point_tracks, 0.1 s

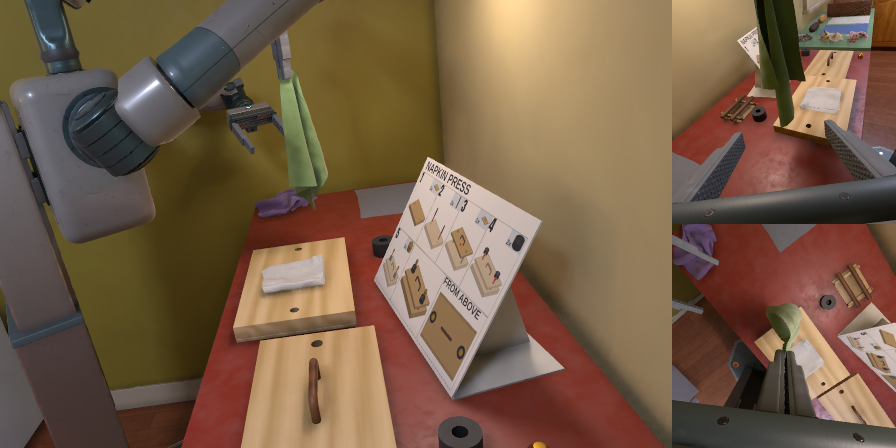R -118 -347 1209, 13 92 36, 72 16 -68, 2. L -182 -226 1467, 51 65 -57, -85 29 -43, 109. Base. Camera 565, -14 -92 -36
0: (274.8, 17.3, 1.167)
1: (280.7, 72.9, 1.217)
2: (286.9, 72.6, 1.202)
10: (252.0, 119.3, 1.535)
11: (248.7, 147.6, 1.439)
12: (290.5, 137.2, 1.494)
base: (0.000, 0.000, 0.000)

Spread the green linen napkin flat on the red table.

0: (274.8, 17.4, 1.167)
1: (281.5, 72.8, 1.217)
2: (285.8, 72.8, 1.202)
10: (252.0, 119.3, 1.535)
11: (248.8, 147.6, 1.439)
12: (290.5, 137.2, 1.495)
